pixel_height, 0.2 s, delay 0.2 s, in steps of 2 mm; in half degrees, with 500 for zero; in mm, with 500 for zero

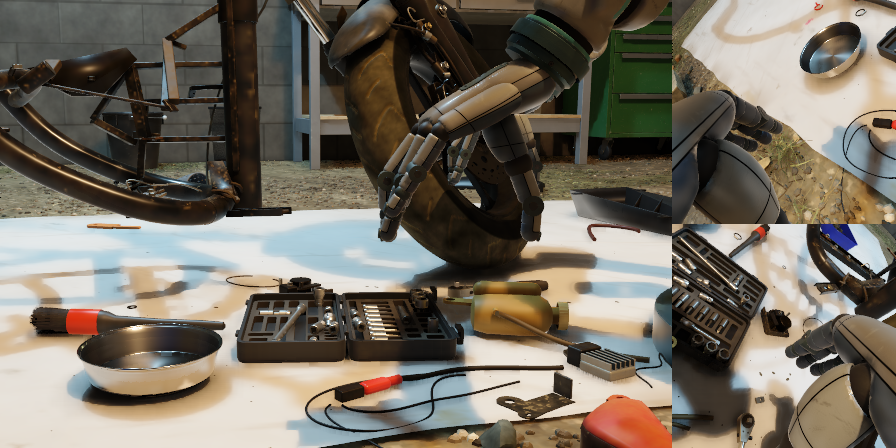R 228 103 1065, 0 100 0, -100 0 8, 93, tips 15 -10 122, 21 103 119, 4 105 123, -13 105 119, -28 101 98. L 100 96 594, 0 100 0, 100 0 -8, 93, tips 15 10 122, 21 -103 119, 4 -105 123, -13 -106 119, -28 -102 98. Camera 294, 0 16 99, 100 0 0

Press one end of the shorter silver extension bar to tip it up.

R493176096500500500491t546538495i502516491m500516495r499509495l499502498
